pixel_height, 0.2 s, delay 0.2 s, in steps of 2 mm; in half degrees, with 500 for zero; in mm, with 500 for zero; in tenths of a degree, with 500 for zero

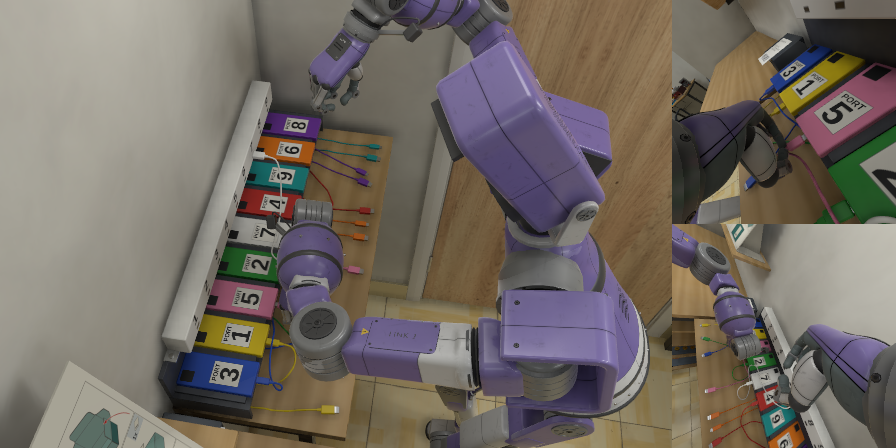R 3 815 832, 1 100 0, -81 1 -58, 4, tips 18 33 107, 18 61 108, 6 44 74, -10 40 66. L -82 1169 611, -1 100 5, 22 -4 97, 0, tips 17 -37 106, 19 -52 108, 6 -45 63, -10 -43 56. Base. Camera 2078, 0 82 58, 100 0 0

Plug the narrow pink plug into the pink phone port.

R336107632500500500499t500500500i500500500m500499500r500500500 L293307457499493493500t501492496i501507496m500500500r500500500 B500500500
